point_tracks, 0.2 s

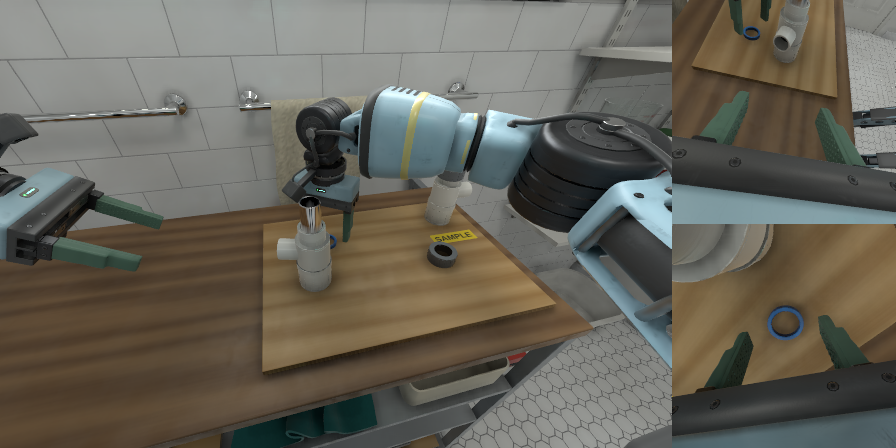R -18 13 511, -1 79 61, -93 -22 28, 72. L -259 20 330, 80 34 49, 21 60 -77, 73. Base. Camera 372, 0 -79 -61
0: (325.4, 176.3, 0.437)
1: (347.6, 234.5, 0.498)
2: (306.1, 224.1, 0.523)
10: (9.9, 203.5, 0.272)
11: (124.8, 263.4, 0.295)
12: (152.4, 217.6, 0.366)
base: (0.000, 0.000, 0.000)

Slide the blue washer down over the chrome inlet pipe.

0: (325.4, 178.1, 0.439)
1: (347.5, 235.9, 0.500)
2: (306.1, 225.4, 0.525)
10: (10.1, 203.8, 0.272)
11: (124.8, 263.6, 0.295)
12: (152.5, 217.8, 0.367)
